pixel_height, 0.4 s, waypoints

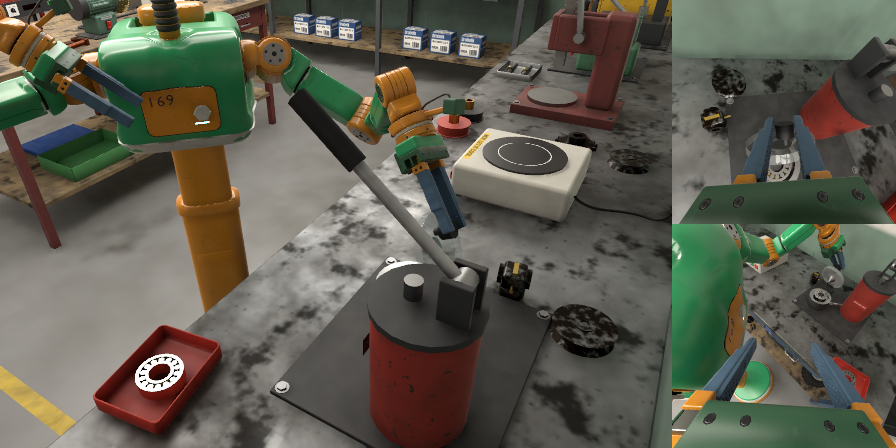R -343 309 802, 74 67 10, 15 -2 -99, 80. L 163 441 646, 34 71 -61, -64 -30 -71, 27. Camera 637, -2 56 83, 100 3 0

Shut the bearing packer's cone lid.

R129108328500500500500 L412227163507513481491
